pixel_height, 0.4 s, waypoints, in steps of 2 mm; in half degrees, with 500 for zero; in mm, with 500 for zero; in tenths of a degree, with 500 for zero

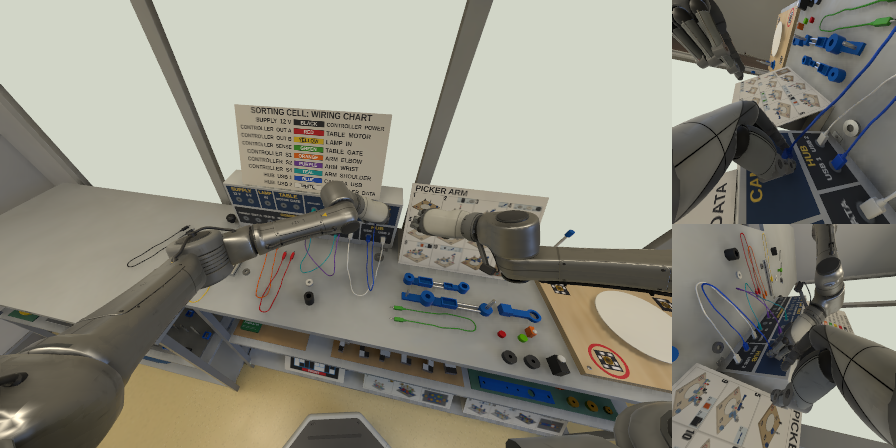R 258 455 463, 12 66 74, -98 -6 21, 20, tips 14 26 134, 16 76 135, 7 47 80, -11 43 71. L 138 535 569, 17 77 61, -97 3 23, 5, tips 16 -35 135, 17 -65 136, 6 -47 80, -11 -43 71. Base. Camera 1500, 0 70 72, 100 0 0

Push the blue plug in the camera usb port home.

R424225522500500500499t500500500i500500500m500500500r500500500 L375220482500500500495t503474490i506529486m500500496r500500497 B500500500
